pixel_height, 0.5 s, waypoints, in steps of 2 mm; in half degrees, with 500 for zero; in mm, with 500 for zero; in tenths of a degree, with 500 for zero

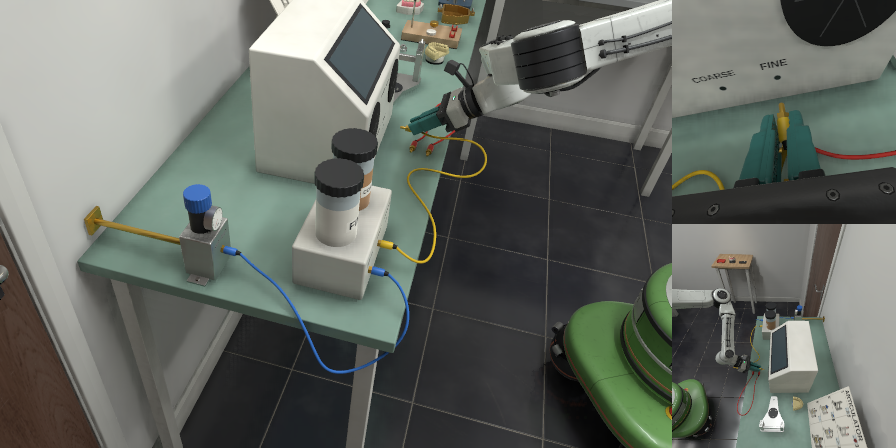R 216 719 1148, -77 60 22, 27 1 96, 13. Base. Camera 1644, 3 67 74, 100 -4 0

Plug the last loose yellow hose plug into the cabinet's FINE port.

R410125460501500499487
